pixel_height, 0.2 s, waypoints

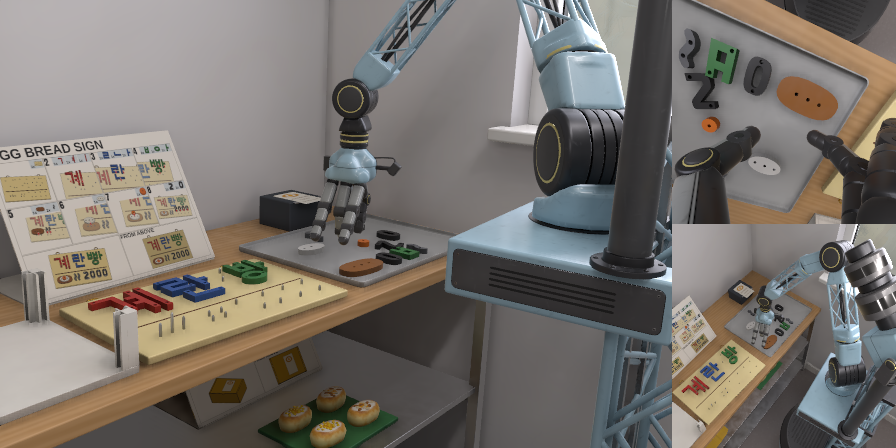R 44 409 1544, 0 100 0, -37 0 -93, 62, tips 0 -44 176, 30 123 159, 0 42 178, -30 123 158. Camera 490, 1 25 97, 100 -3 0

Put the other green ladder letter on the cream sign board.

R364226081500464500499t500500500i500502499m500500500r500501499
